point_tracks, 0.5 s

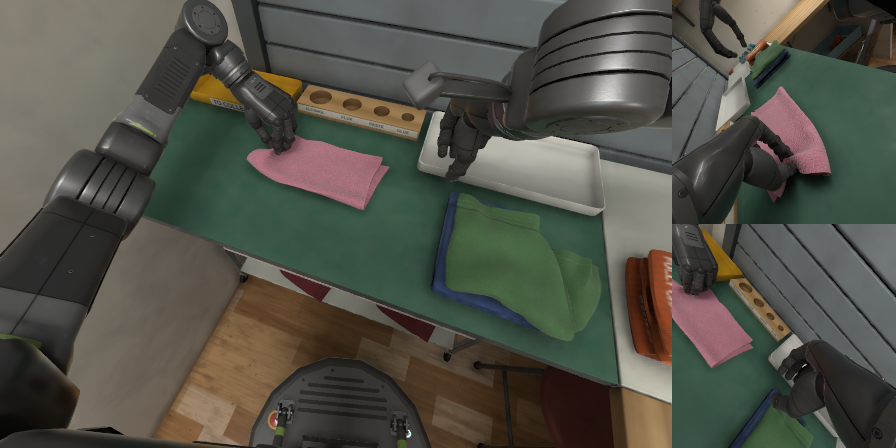R 160 -88 407, 1 51 86, 6 -86 51, 28, tips 14 26 125, 21 68 125, 4 68 125, -12 69 122, -28 71 109. L -120 -159 597, 7 54 84, -89 -35 30, 3, tips 16 -34 124, 21 -50 126, 9 -52 126, -12 -47 122, -28 -49 110. Base. Head 5 50. Camera 1257, -1 -52 -86
0: (486.1, 79.4, 0.304)
1: (451.6, 173.0, 0.395)
2: (446.7, 147.5, 0.419)
3: (0.014, 0.026, 0.125)
4: (0.021, 0.068, 0.125)
5: (0.004, 0.068, 0.125)
6: (-0.012, 0.069, 0.122)
7: (-0.028, 0.071, 0.109)
10: (259.8, 91.9, 0.497)
11: (271.9, 144.2, 0.601)
12: (281.1, 147.2, 0.594)
13: (0.016, -0.034, 0.124)
14: (0.021, -0.050, 0.126)
15: (0.009, -0.052, 0.126)
16: (-0.012, -0.047, 0.122)
17: (-0.028, -0.049, 0.110)
base: (0.000, 0.000, 0.000)
head: (0.086, 0.874)

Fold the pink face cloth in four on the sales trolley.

0: (486.4, 79.7, 0.304)
1: (451.9, 173.1, 0.395)
2: (447.0, 147.6, 0.419)
3: (0.015, 0.026, 0.124)
4: (0.021, 0.069, 0.125)
10: (268.7, 77.2, 0.460)
11: (278.1, 134.6, 0.565)
12: (286.9, 137.6, 0.559)
13: (0.021, -0.077, 0.100)
14: (0.018, -0.023, 0.111)
15: (0.005, -0.040, 0.119)
head: (0.087, 0.873)
